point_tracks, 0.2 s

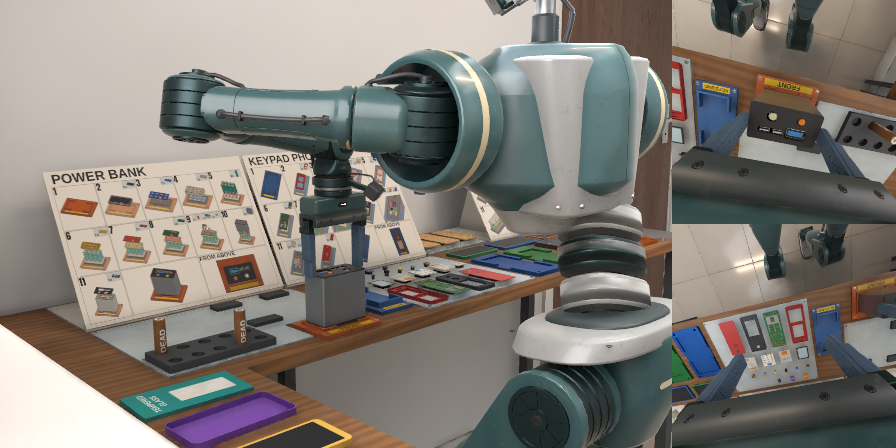R 200 -74 1456, 2 98 17, -76 13 -64, 110. L -3 69 1313, 2 98 18, -76 13 -63, 95. Base. Camera 402, -2 -98 -17
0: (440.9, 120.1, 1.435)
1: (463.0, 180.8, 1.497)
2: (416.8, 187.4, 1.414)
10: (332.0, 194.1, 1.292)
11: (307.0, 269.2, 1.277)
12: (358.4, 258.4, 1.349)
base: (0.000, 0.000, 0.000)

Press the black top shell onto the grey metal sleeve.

0: (440.9, 120.2, 1.435)
1: (463.0, 180.9, 1.497)
2: (416.8, 187.4, 1.414)
10: (332.1, 194.9, 1.292)
11: (309.4, 269.6, 1.280)
12: (356.3, 259.6, 1.347)
